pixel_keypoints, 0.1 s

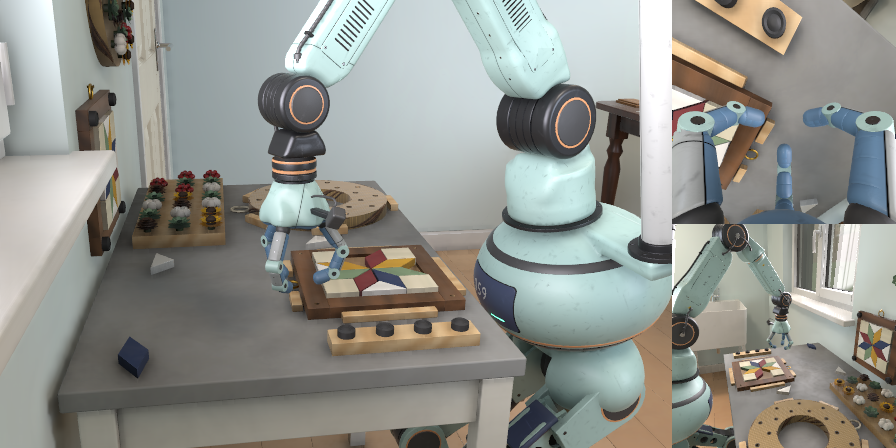R -56 84 958, 0 96 27, -99 4 -15, 47, tips 0 -32 133, 27 16 133, -27 16 133. Base. Camera 443, 1 -95 -32

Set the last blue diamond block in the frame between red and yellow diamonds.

R425471473453599469401598480t500500501i500500500m500500500 B500500500
